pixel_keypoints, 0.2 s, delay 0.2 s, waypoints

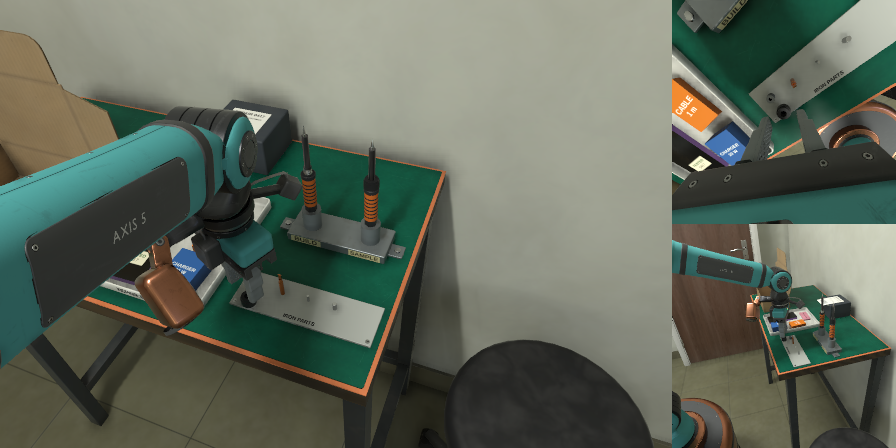R -124 79 681, 4 70 71, 70 49 -52, 36. Camera 582, -3 -70 -71

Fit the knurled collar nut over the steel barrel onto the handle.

R391494504396570503421604503
